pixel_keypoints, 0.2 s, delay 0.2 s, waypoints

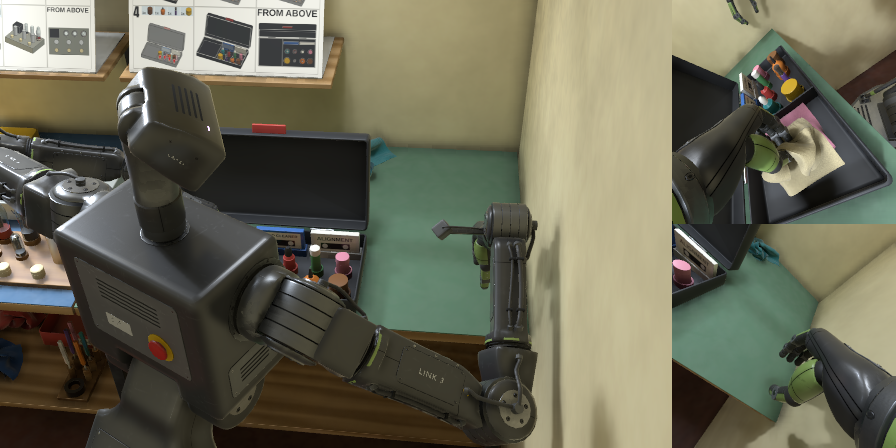R 267 84 1486, 4 77 64, 4 -64 77, 47, tips 14 16 125, 21 78 126, 4 78 126, -13 79 122, -28 81 110. L -268 60 1658, 4 78 63, -99 -6 13, 9, tips 15 -35 124, 22 -59 125, 4 -60 125, -13 -59 121, -28 -60 110. Base. Camera 1953, -4 -77 -63

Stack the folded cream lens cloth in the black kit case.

R649491500646586500643549500t500500500i500500500m500500500r500499500l500500500 L356472499353540500375542499t500511501i499490500m500491500r500489500l500489500 B500499500
